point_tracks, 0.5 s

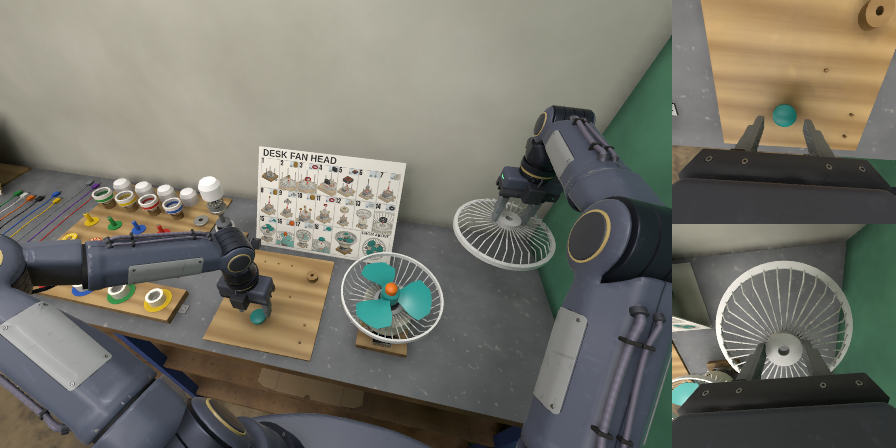R 405 -16 684, 0 70 71, 98 15 -14, 51. L -197 206 713, 0 70 71, 98 15 -15, 56. Base. Camera 712, 0 -70 -71
0: (534.0, 173.8, 0.598)
1: (492.8, 213.8, 0.689)
2: (525.3, 218.3, 0.679)
10: (243.2, 280.0, 0.627)
11: (268.7, 311.0, 0.707)
12: (239.5, 304.9, 0.718)
base: (0.000, 0.000, 0.000)

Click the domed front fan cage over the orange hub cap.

0: (498.0, 177.7, 0.537)
1: (460.5, 221.5, 0.627)
2: (490.9, 225.8, 0.618)
10: (242.9, 280.1, 0.627)
11: (268.5, 311.0, 0.707)
12: (239.3, 304.9, 0.718)
